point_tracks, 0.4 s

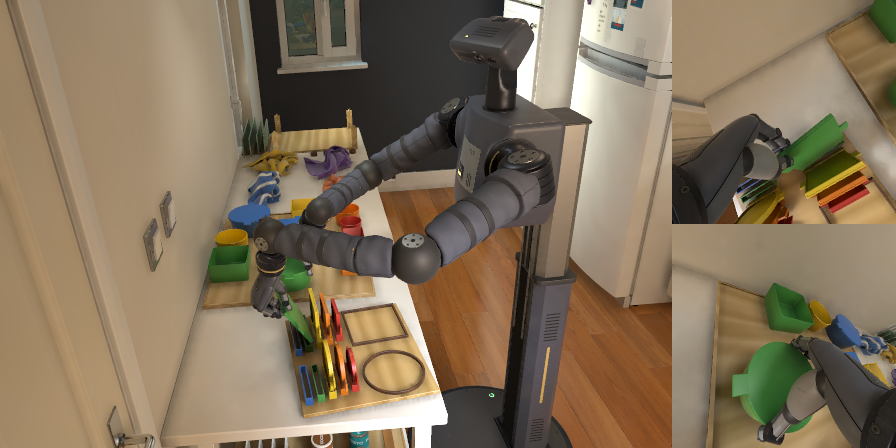R -129 125 1624, 5 89 45, -84 -20 50, 96, tips 17 -19 118, 22 117 117, 3 115 120, -13 112 118, -28 108 99. L -118 196 1313, 54 62 57, 81 -56 -16, 0, tips 15 -41 124, 23 -54 125, 6 -52 125, -10 -43 56, -22 -42 51. Base. Camera 894, -5 -89 -45
0: (286.3, 229.5, 1.570)
1: (306.6, 271.6, 1.595)
2: (274.3, 261.7, 1.653)
3: (0.017, -0.019, 0.118)
4: (0.022, 0.117, 0.117)
5: (0.003, 0.115, 0.120)
6: (-0.013, 0.112, 0.118)
7: (-0.028, 0.108, 0.099)
10: (252.0, 278.4, 1.245)
11: (287.8, 305.0, 1.312)
12: (280.9, 309.6, 1.315)
13: (0.015, -0.041, 0.124)
14: (0.023, -0.054, 0.125)
15: (0.006, -0.052, 0.125)
16: (-0.010, -0.043, 0.056)
17: (-0.022, -0.042, 0.051)
base: (0.000, 0.000, 0.000)

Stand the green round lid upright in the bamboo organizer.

0: (271.2, 234.2, 1.555)
1: (288.3, 278.8, 1.570)
2: (263.3, 264.3, 1.648)
3: (0.014, 0.020, 0.124)
4: (0.021, 0.090, 0.125)
5: (0.004, 0.101, 0.123)
6: (-0.012, 0.107, 0.120)
10: (253.6, 273.9, 1.251)
11: (286.3, 304.8, 1.314)
12: (279.0, 308.7, 1.318)
13: (0.019, -0.082, 0.099)
14: (0.019, -0.033, 0.114)
15: (0.004, -0.030, 0.110)
base: (0.000, 0.000, 0.001)
